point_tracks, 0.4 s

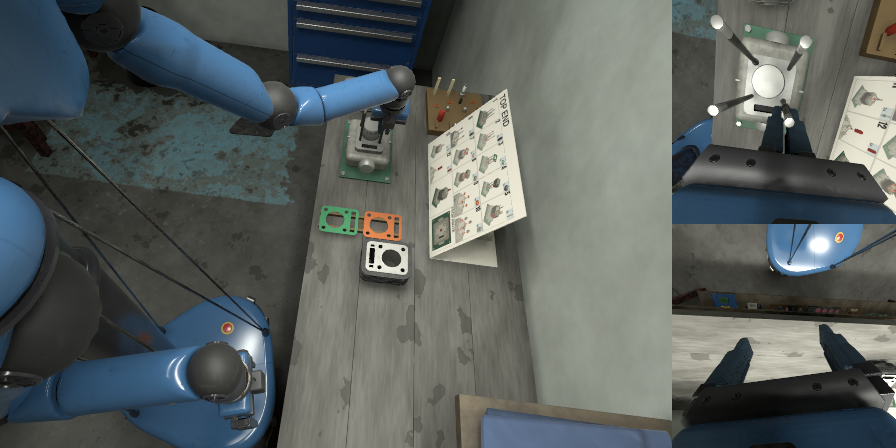R -164 317 792, 2 50 87, -14 -86 49, 94. L 138 -275 1217, -5 27 96, 99 13 2, 10. Base. Camera 1046, 8 -51 -86
0: (232.0, 382.0, 0.688)
1: (248.5, 426.4, 0.764)
2: (245.9, 361.9, 0.820)
10: (390.5, 104.7, 1.101)
11: (388.2, 127.8, 1.217)
12: (377.9, 126.4, 1.217)
base: (0.000, 0.000, 0.000)

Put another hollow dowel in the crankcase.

0: (233.3, 381.0, 0.689)
1: (249.4, 425.6, 0.765)
2: (246.8, 361.2, 0.821)
10: (386.9, 117.8, 1.143)
11: (383.4, 139.0, 1.258)
12: (376.8, 138.1, 1.258)
